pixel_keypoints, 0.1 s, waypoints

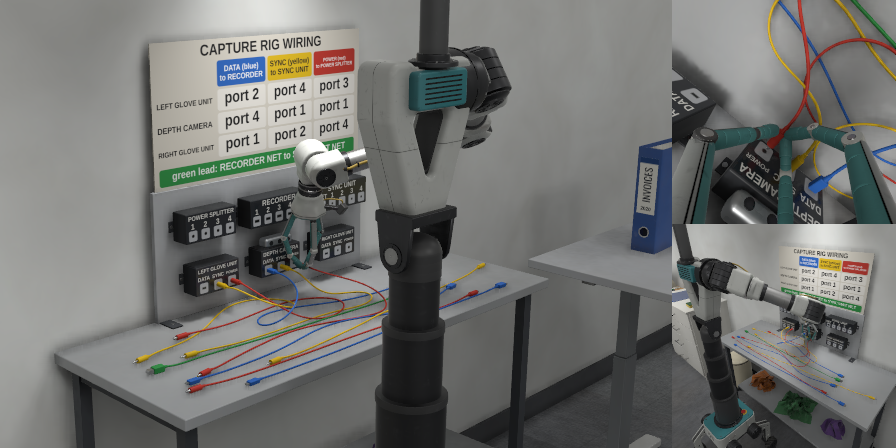R -81 101 2554, -9 87 48, -59 34 -73, 4, tips 0 -13 198, 4 4 196, -4 5 197. Base. Camera 843, 1 -97 -26

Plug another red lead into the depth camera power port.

R467495502468555504459562501t501520493i481488491m520484489 B500499500
